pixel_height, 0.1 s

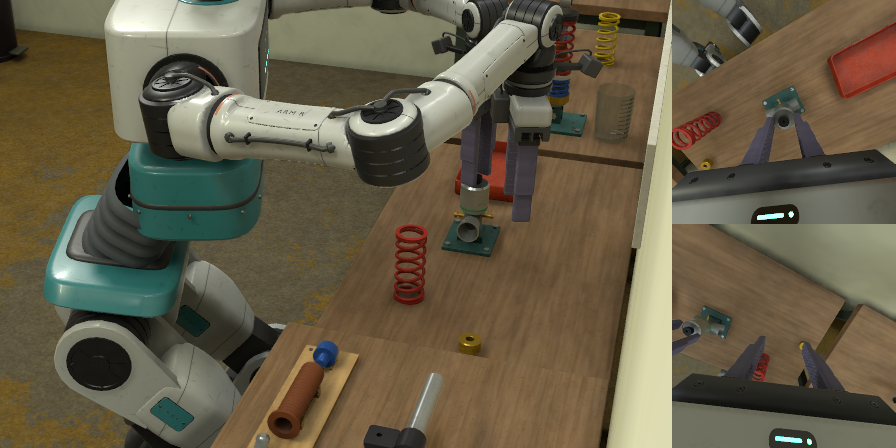R 257 732 1389, 0 100 0, 0 0 -100, 69. L 230 805 1623, 0 100 0, 58 0 81, 37. Base. Camera 932, 0 49 87, 100 0 0

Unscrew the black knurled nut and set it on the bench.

R516198200 L475174122500500500499
